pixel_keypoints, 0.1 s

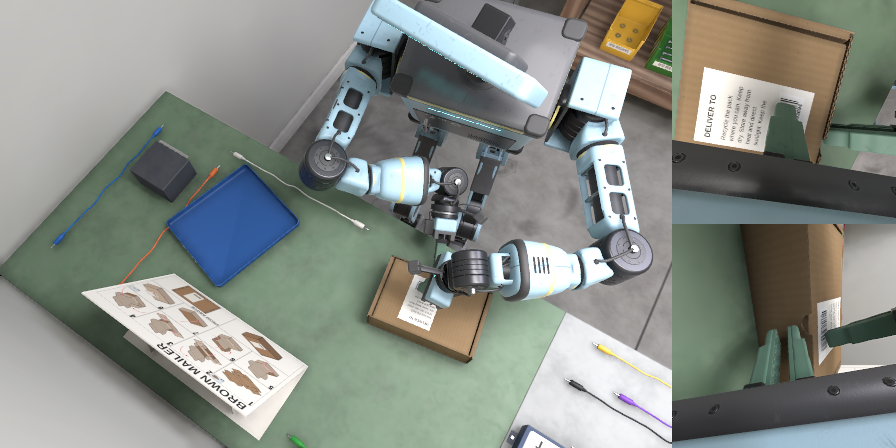R 246 105 1233, -11 99 9, -11 7 -99, 10. L 202 147 1178, -27 28 92, 40 -84 37, 0. Base. Camera 1232, -5 -41 -91

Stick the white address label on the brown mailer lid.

R606491500600563502601566497 L613570508590576509587591507 B500500500
